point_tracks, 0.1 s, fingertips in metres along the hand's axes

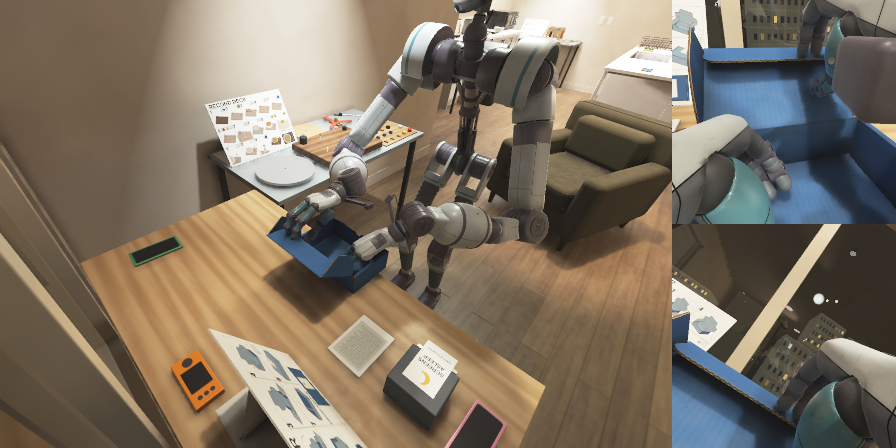R -102 34 928, -53 85 2, -46 -27 -85, 51, tips 21 23 154, 30 94 155, 6 95 155. L 45 109 1036, -45 44 78, 68 -39 62, 40, tips 21 -28 153, 29 -88 155, 6 -88 154. Base. Camera 751, 4 -79 -62
0: (321.7, 199.8, 0.926)
1: (306.6, 237.4, 0.958)
2: (293.1, 231.6, 0.898)
3 thumb: (0.021, 0.023, 0.154)
4 index: (0.030, 0.094, 0.155)
5 middle: (0.006, 0.095, 0.155)
10: (368.4, 242.0, 0.943)
11: (354.7, 252.3, 1.055)
12: (342.6, 260.6, 1.017)
13 thumb: (0.021, -0.028, 0.153)
14 index: (0.029, -0.088, 0.155)
15 middle: (0.006, -0.088, 0.154)
base: (0.000, 0.000, 0.000)

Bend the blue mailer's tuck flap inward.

0: (324.1, 190.7, 0.911)
1: (311.8, 228.9, 0.954)
2: (297.6, 225.2, 0.896)
3 thumb: (0.021, 0.022, 0.154)
4 index: (0.030, 0.093, 0.155)
5 middle: (0.006, 0.091, 0.154)
10: (367.7, 247.3, 0.953)
11: (355.2, 255.9, 1.067)
12: (343.0, 265.2, 1.031)
13 thumb: (0.021, -0.027, 0.153)
15 middle: (0.003, -0.091, 0.157)
